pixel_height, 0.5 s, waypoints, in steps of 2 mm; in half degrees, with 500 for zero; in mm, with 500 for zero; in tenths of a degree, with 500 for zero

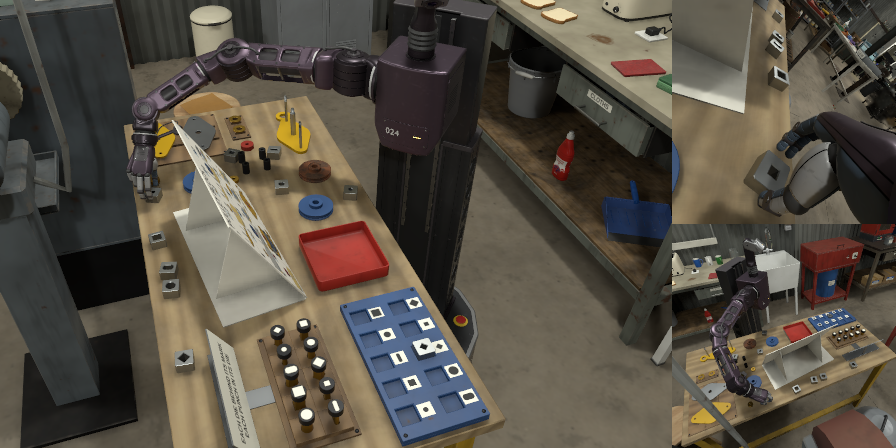R -475 990 1300, 0 100 0, -11 0 -99, 46, tips 12 10 105, 20 69 106, 5 69 106, -8 34 55, -18 33 50. Base. Camera 1843, 0 65 76, 100 -1 0

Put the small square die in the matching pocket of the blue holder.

R151191422500501501499t500500500i500501500m500501500r500500500l500500500 B500500500
